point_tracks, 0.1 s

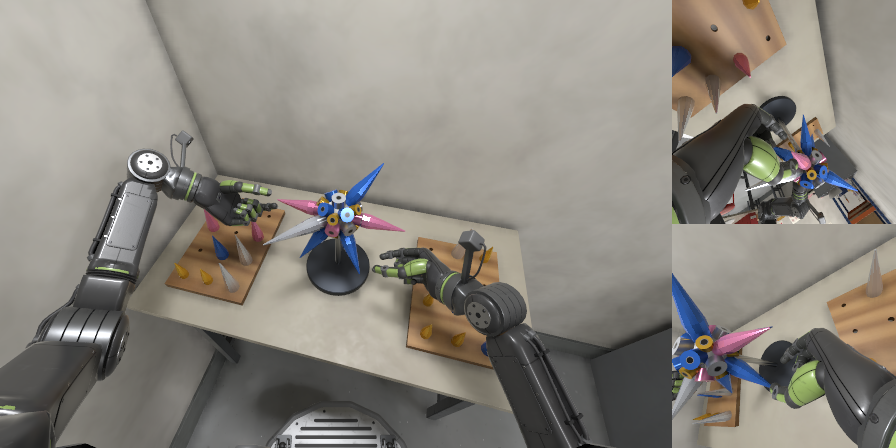R 95 78 612, -90 3 43, 39 -37 84, 21, tips 15 22 124, 15 72 125, 7 44 74, -10 41 66, -22 39 59. L -142 -51 636, 100 3 -8, -5 -49 -87, 21, tips 15 -22 124, 15 -72 125, 6 -44 74, -10 -40 66, -21 -39 60. Base. Head 0 52. Camera 1417, 0 -61 -79
0: (444.6, 263.0, 0.560)
1: (379.1, 266.4, 0.595)
2: (384.4, 256.8, 0.630)
3: (0.015, 0.022, 0.124)
4: (0.015, 0.072, 0.125)
5: (0.007, 0.044, 0.074)
6: (-0.010, 0.041, 0.066)
7: (-0.022, 0.039, 0.059)
10: (212.5, 197.0, 0.646)
11: (265.0, 193.0, 0.619)
12: (269.8, 203.7, 0.654)
13: (0.015, -0.022, 0.124)
14: (0.015, -0.072, 0.125)
15: (0.006, -0.044, 0.074)
16: (-0.010, -0.040, 0.066)
17: (-0.021, -0.039, 0.060)
base: (0.000, 0.000, 0.000)
head: (0.000, 0.907)

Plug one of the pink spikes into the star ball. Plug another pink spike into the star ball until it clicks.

0: (459.4, 262.8, 0.566)
1: (393.4, 255.1, 0.585)
2: (397.0, 246.4, 0.621)
6: (-0.010, 0.041, 0.067)
7: (-0.021, 0.039, 0.060)
10: (212.5, 197.0, 0.646)
11: (265.0, 193.0, 0.619)
12: (269.9, 203.7, 0.654)
13: (0.015, -0.023, 0.124)
15: (0.006, -0.044, 0.075)
17: (-0.021, -0.039, 0.059)
head: (0.000, 0.909)
